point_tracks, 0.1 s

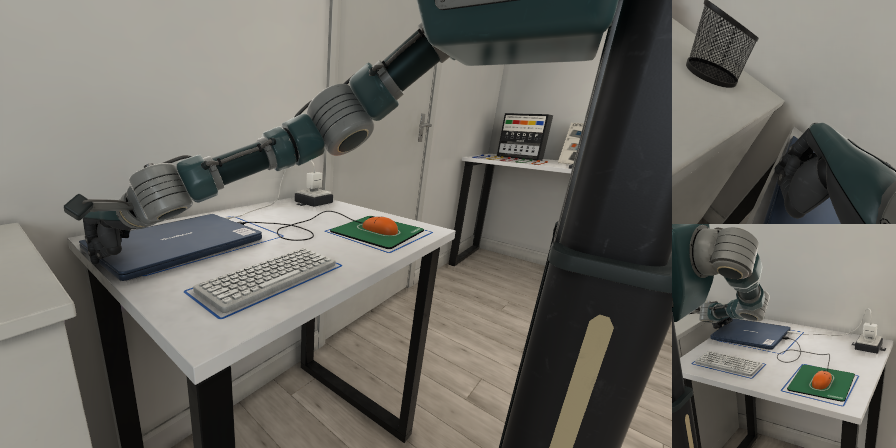R -434 61 606, -41 84 37, -77 -53 35, 0, tips 21 44 80, 17 47 124, 6 44 74, -10 40 66, -23 38 60. Base. Camera 1027, 5 -95 -30
0: (106.5, 199.7, 0.562)
1: (99.0, 259.7, 0.602)
2: (93.2, 253.5, 0.609)
3: (0.021, 0.044, 0.080)
4: (0.017, 0.047, 0.124)
5: (0.006, 0.044, 0.074)
6: (-0.010, 0.040, 0.066)
7: (-0.023, 0.038, 0.060)
base: (0.000, 0.000, 0.000)

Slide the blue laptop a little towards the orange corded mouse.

0: (117.9, 198.7, 0.578)
1: (110.0, 257.1, 0.619)
2: (104.3, 251.1, 0.626)
